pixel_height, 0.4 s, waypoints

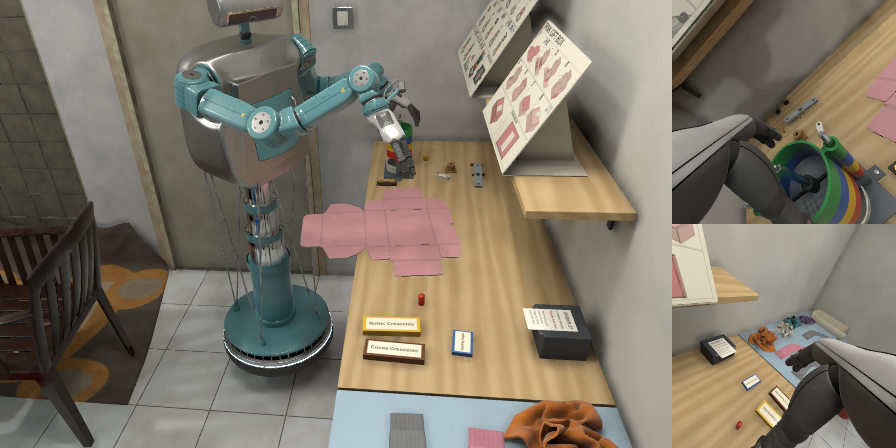R 142 581 1212, 30 95 3, 16 -2 -99, 96, tips 15 -17 120, 21 110 123, 4 111 122. L 216 786 1984, 0 100 1, -99 0 11, 96, tips 15 17 120, 21 -111 121, 4 -111 122. Base. Camera 988, -2 53 85, 100 5 0

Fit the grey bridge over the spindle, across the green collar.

R403161406t500500500i500501498m500500500 L400110253500500500500t500501500i500500500m500500500 B500500500
